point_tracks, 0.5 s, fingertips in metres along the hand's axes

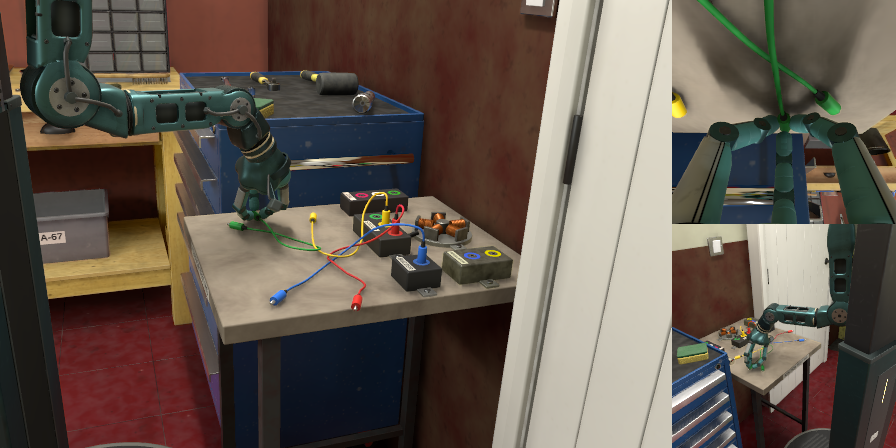R -153 -28 1226, -21 62 76, -95 -31 -1, 11, tips 0 -15 152, 14 8 152, -10 5 151. Base. Camera 1246, 3 -93 -36
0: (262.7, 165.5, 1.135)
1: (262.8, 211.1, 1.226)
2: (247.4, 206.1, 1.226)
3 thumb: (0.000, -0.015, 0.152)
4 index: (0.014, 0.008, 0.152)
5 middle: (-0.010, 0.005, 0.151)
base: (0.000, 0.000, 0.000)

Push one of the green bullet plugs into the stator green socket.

0: (273.3, 123.2, 1.121)
1: (274.4, 179.8, 1.196)
2: (263.7, 178.3, 1.195)
3 thumb: (0.000, -0.012, 0.151)
4 index: (0.010, 0.005, 0.150)
5 middle: (-0.008, 0.005, 0.150)
